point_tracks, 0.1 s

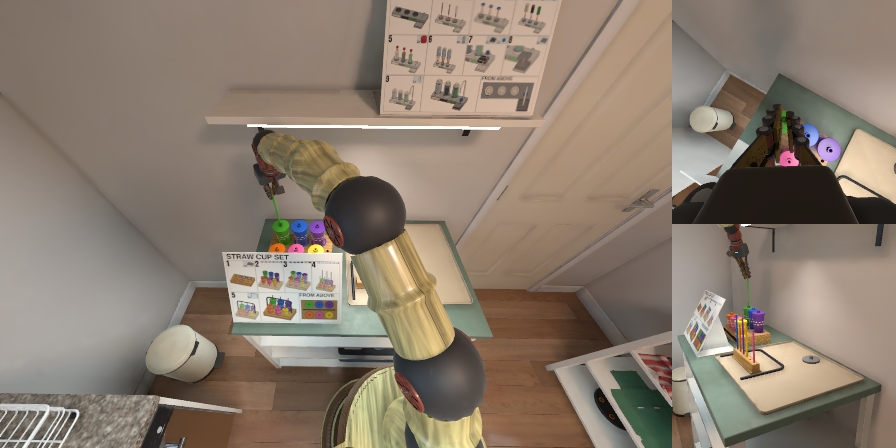R -246 -122 855, -24 31 92, 85 -39 35, 6. Base. Camera 915, 0 -67 -75
0: (269.6, 175.0, 0.745)
1: (267.3, 192.2, 0.851)
2: (273.9, 189.8, 0.860)
base: (0.000, 0.000, 0.000)

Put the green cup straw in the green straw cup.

0: (270.2, 177.0, 0.750)
1: (268.5, 193.5, 0.857)
2: (273.6, 191.7, 0.864)
